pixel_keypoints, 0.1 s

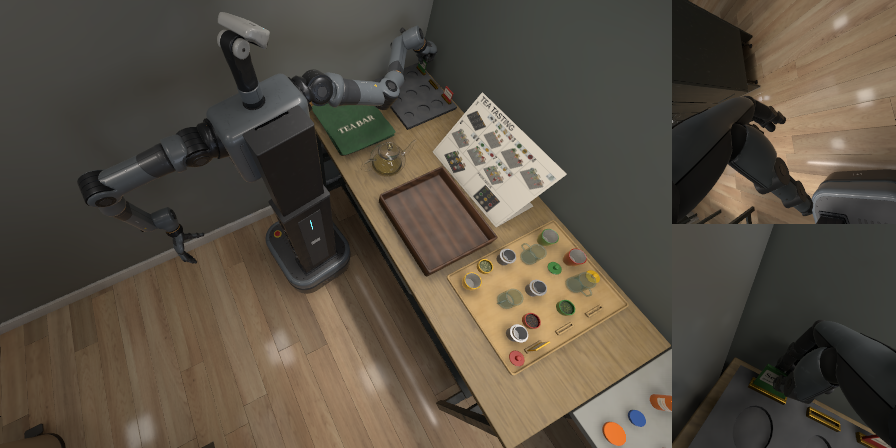R 426 -796 1524, 5 27 96, 91 -41 7, 0, tips 16 39 123, 24 54 125, 6 55 124, -14 43 56. L -638 103 1428, 53 20 82, 40 -92 -4, 96, tips 17 13 122, 29 -106 123, 6 -107 125, -18 -107 121. Base. Camera 2000, -4 -41 -91

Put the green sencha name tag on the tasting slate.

R591226503t502515495i499491496m500495498r500500500 L335526500 B500500500
